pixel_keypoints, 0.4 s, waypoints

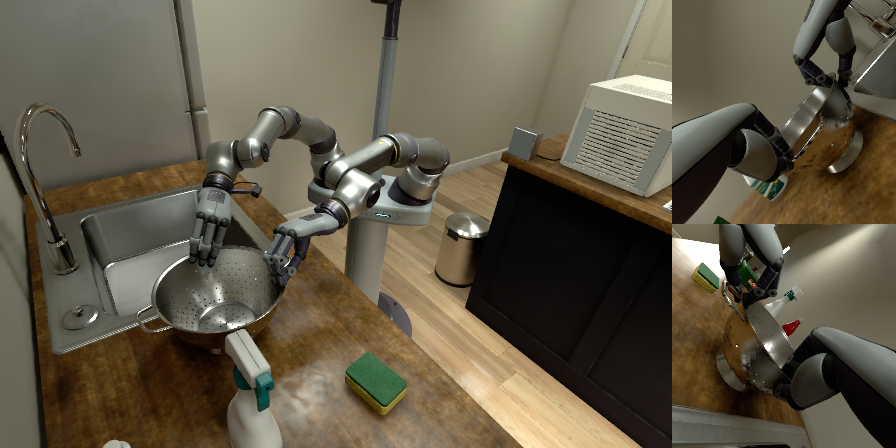R -265 74 836, -25 97 5, 26 11 -96, 0, tips 16 41 136, 23 54 138, 5 60 138, -14 71 134. L -107 104 783, -30 95 -5, 70 25 67, 0, tips 16 -46 136, 23 -58 139, 6 -66 138, -13 -66 134. Camera 1547, 5 -84 -55

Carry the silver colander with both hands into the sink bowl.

R384455490371538493371542486t504526489i499483493m500492496r500497499 L463479490450569492438565487t504476489i499517492m500507497r500504499
